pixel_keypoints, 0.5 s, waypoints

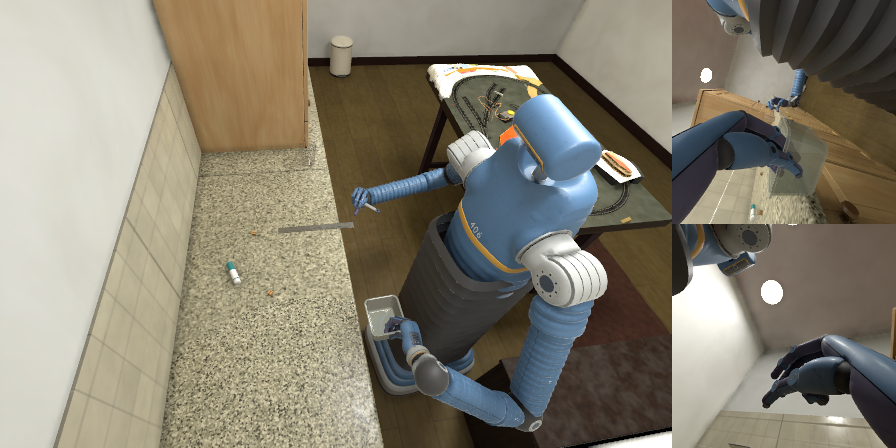R 85 -62 1422, -32 60 -74, 14 -74 -66, 22, tips 15 24 144, 24 60 142, 6 60 142, -9 31 71. L 183 352 1092, -41 23 88, -13 94 -31, 0, tips 15 -32 144, 23 -48 143, 6 -47 141, -11 -45 138. Camera 2032, 5 -62 -78

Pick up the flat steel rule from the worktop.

R531470543524492535526484543t500500500i500501500r500500500 L578679535555677533556672530t501484499i497511495m500503498r500503498
